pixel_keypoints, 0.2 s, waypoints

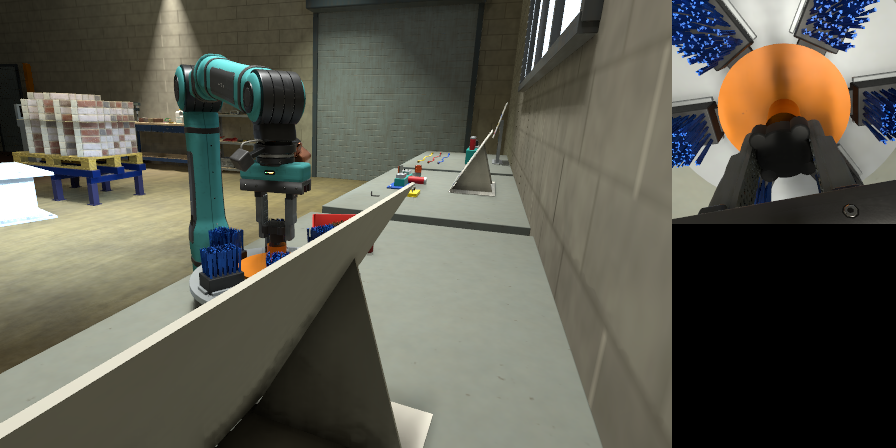R -104 13 719, -2 96 26, -96 -9 25, 38. Camera 331, 2 -96 -26

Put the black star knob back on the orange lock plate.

R439408501453513501428509501
